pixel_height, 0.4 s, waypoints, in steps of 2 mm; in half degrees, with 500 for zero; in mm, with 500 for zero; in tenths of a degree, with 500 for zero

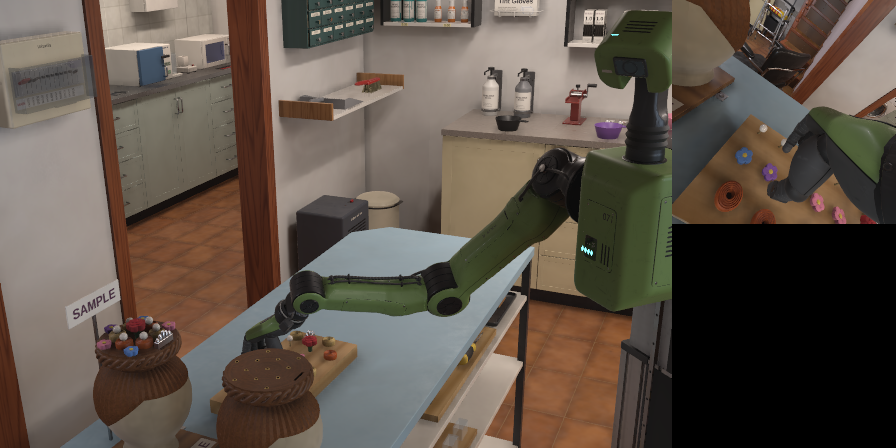R -174 854 1501, 0 100 0, -88 0 47, 29, tips 15 16 125, 15 77 125, 6 44 74, -10 40 66. Base. Camera 1734, -1 33 94, 100 3 0

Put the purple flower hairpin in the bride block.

R263376432501495502492t500507500i500496501m500499501r500500501 B500500500
